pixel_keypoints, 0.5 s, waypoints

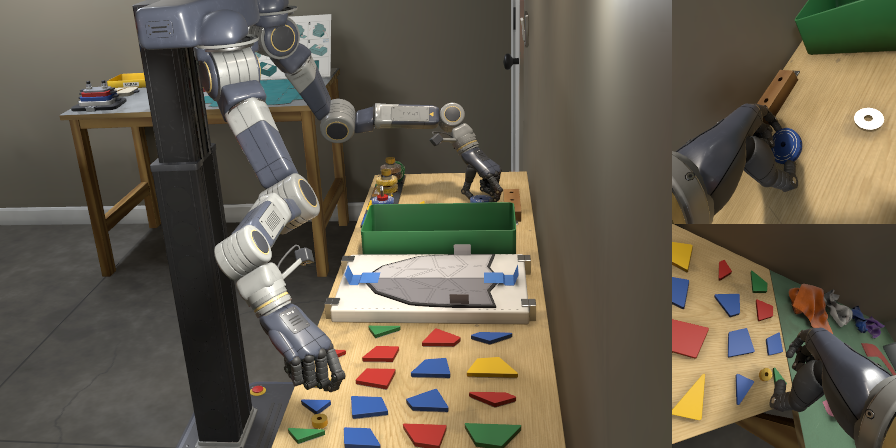R -34 253 1256, 8 92 38, 72 21 -66, 24, tips 16 20 106, 17 74 108, 6 44 74, -10 40 66, -22 39 60. L 381 -59 2117, 2 95 32, -72 -21 66, 33, tips 15 -14 111, 16 -79 111, 6 -44 68, -10 -41 60, -21 -40 55. Base. Camera 775, -8 -92 -38

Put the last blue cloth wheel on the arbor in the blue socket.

R470640500467733501489749499t500500501i500500500m500500500l500500500 L629378487622444485634448489t500495500i500504500m500500496r500500497l500500498 B500500500
